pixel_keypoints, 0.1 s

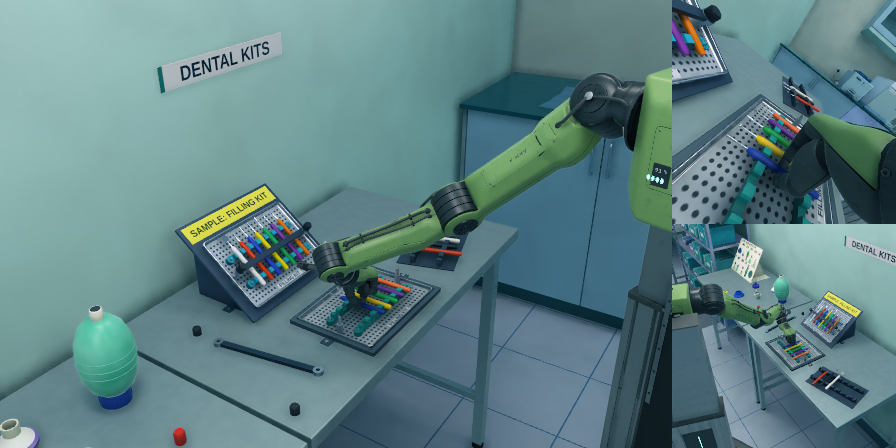R 58 186 1596, 12 83 54, 56 -51 66, 1, tips 16 35 124, 16 57 126, 7 45 62, -11 43 56. Base. Camera 917, -4 -89 -45

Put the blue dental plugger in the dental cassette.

R518555500520620498527610501t500498500i500501500m500500500r500500500 B500500500
